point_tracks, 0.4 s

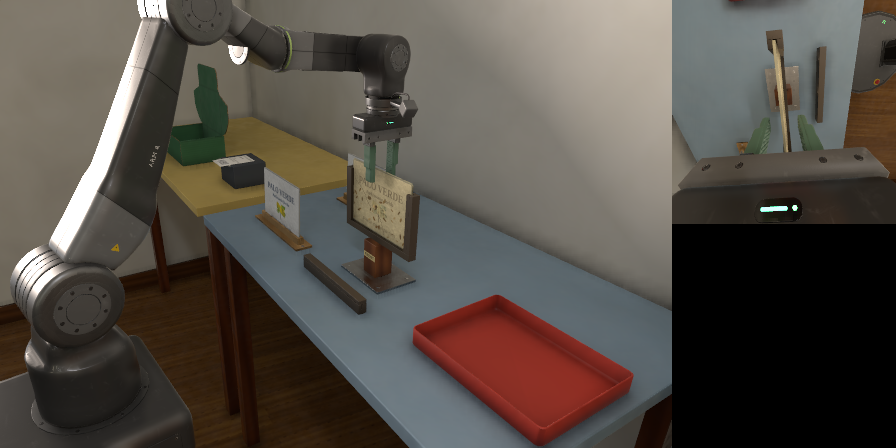R 89 -100 1023, 0 92 40, -86 20 -47, 39. Base. Camera 548, 0 -92 -40
0: (381.8, 112.3, 0.975)
1: (391.5, 170.5, 1.037)
2: (367.4, 175.1, 1.009)
base: (0.000, 0.000, 0.000)

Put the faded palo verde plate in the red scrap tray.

0: (381.9, 112.7, 0.975)
1: (383.9, 172.2, 1.028)
2: (375.5, 173.9, 1.019)
